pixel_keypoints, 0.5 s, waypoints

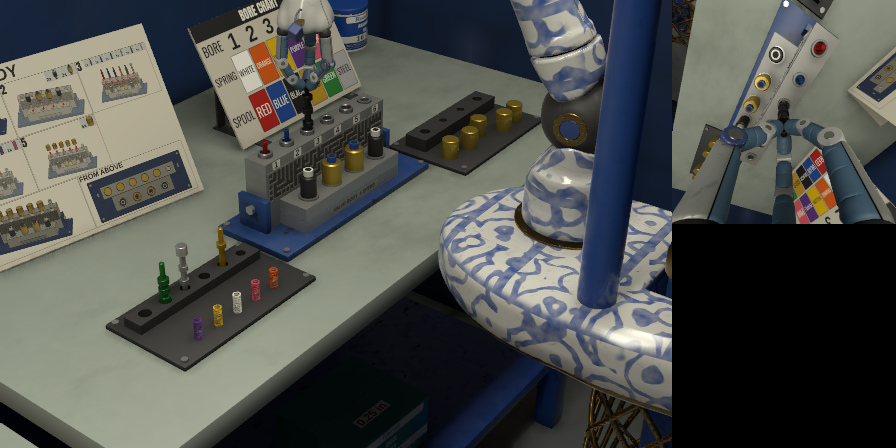R -47 -229 1764, 0 86 51, -79 -32 53, 4, tips 0 -9 146, 8 4 146, -9 6 146. Base. Camera 938, -1 -86 -52

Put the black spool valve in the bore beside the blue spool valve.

R469187503474296504465291502t500504498i494496497m506495496 B500500500
